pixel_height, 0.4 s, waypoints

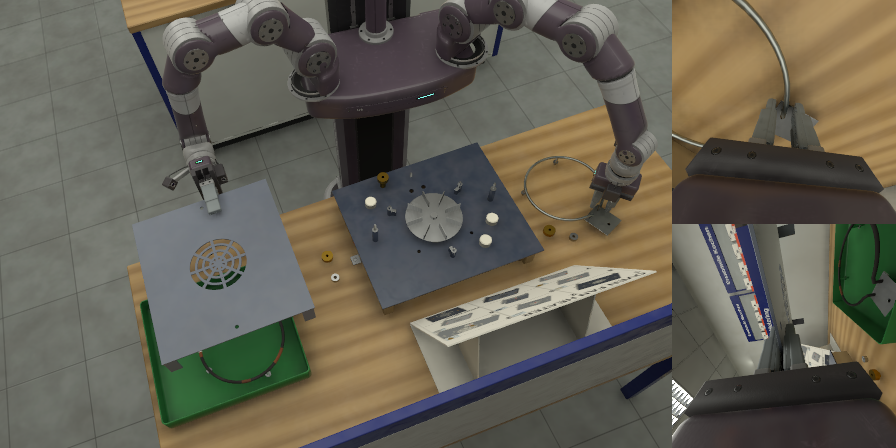R -343 1062 672, 33 -6 -94, 2 100 -5, 8. L 567 1244 765, 0 100 1, 90 1 -43, 24. Base. Camera 1277, -6 86 51, 100 7 0

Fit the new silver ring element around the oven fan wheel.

R214209217497500499492 L600203029500500500500 B500500500
